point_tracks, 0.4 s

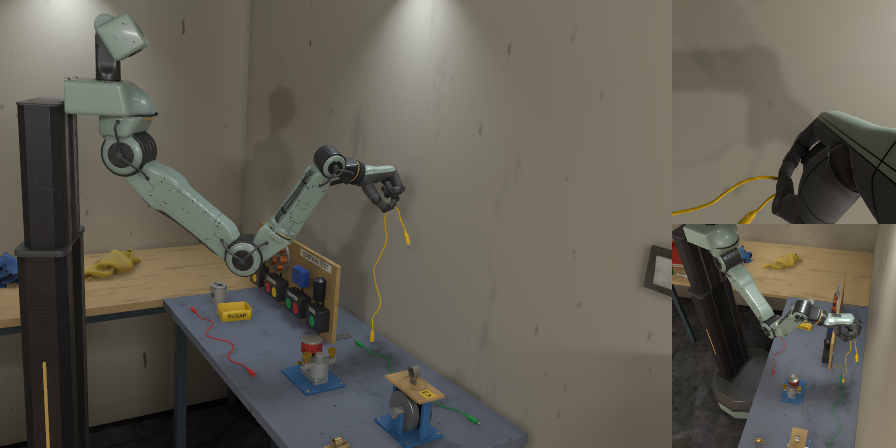R 166 -46 1804, 55 79 25, 55 -58 61, 0, tips 22 49 130, 26 64 132, 8 54 76, -13 52 67. Base. Camera 830, 7 -97 -24
0: (371.0, 171.9, 1.773)
1: (392.2, 208.6, 1.797)
2: (395.7, 204.6, 1.810)
3: (0.022, 0.049, 0.130)
4: (0.026, 0.064, 0.132)
5: (0.008, 0.054, 0.076)
6: (-0.013, 0.052, 0.067)
base: (0.000, 0.000, 0.000)

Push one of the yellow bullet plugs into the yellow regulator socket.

0: (360.3, 148.1, 1.743)
1: (382.0, 185.7, 1.768)
2: (385.5, 181.8, 1.781)
3: (0.024, 0.061, 0.123)
4: (0.027, 0.052, 0.124)
5: (0.008, 0.053, 0.076)
